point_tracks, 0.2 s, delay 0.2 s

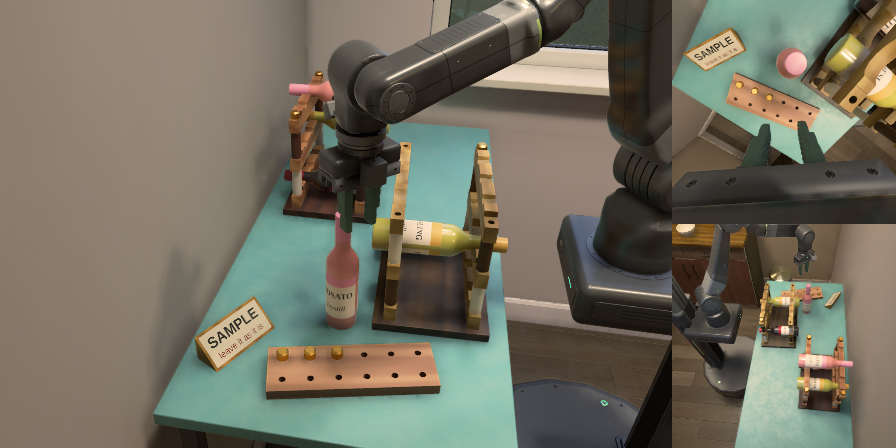R 34 -7 884, 0 83 56, 85 -29 44, 33. Base. Camera 757, 1 -83 -55
0: (359.5, 146.1, 0.817)
1: (342.5, 223.2, 0.872)
2: (371.7, 213.1, 0.895)
base: (0.000, 0.000, 0.000)

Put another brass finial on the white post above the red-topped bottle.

0: (339.1, 208.5, 0.834)
1: (323.8, 281.0, 0.887)
2: (351.3, 268.4, 0.914)
